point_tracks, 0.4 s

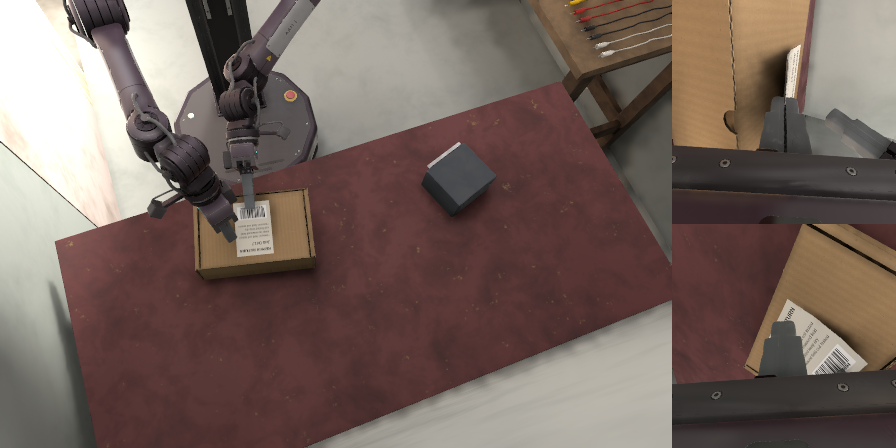R -211 21 1057, 22 62 75, -56 -55 62, 0. L -182 -44 1129, 10 99 4, 8 3 -100, 0. Base. Camera 1975, 3 -35 -94
0: (204.4, 193.2, 0.967)
1: (230.8, 236.4, 1.051)
2: (226.4, 230.7, 1.063)
10: (243.1, 145.7, 1.125)
11: (248.5, 202.3, 1.119)
12: (249.2, 202.4, 1.139)
base: (0.000, 0.000, 0.000)

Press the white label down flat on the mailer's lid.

0: (205.5, 193.3, 0.967)
1: (231.8, 236.6, 1.051)
2: (227.3, 230.8, 1.064)
10: (243.6, 145.4, 1.125)
11: (249.0, 202.0, 1.120)
12: (249.8, 202.1, 1.140)
